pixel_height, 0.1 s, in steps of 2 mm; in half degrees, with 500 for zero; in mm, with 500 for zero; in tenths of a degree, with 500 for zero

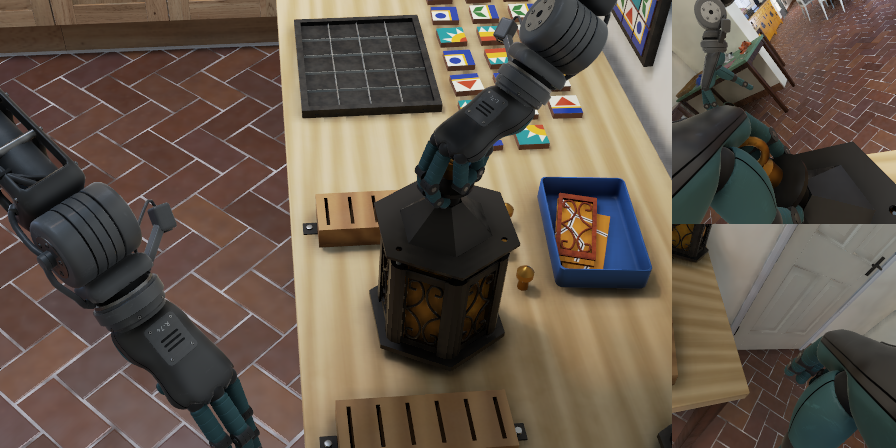R -125 747 511, 1 100 0, 77 -1 -63, 96, tips 15 -12 123, 21 106 124, 4 106 125, -13 107 122. L 140 713 806, -9 99 -7, 83 11 55, 24, tips 15 -27 122, 25 -69 124, 6 -64 123, -10 -43 56. Base. Camera 1752, 0 69 72, 100 0 0

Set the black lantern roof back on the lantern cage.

R205415503 L451191519500500500485t506466486i495523492m500508497r500500500 B500500500
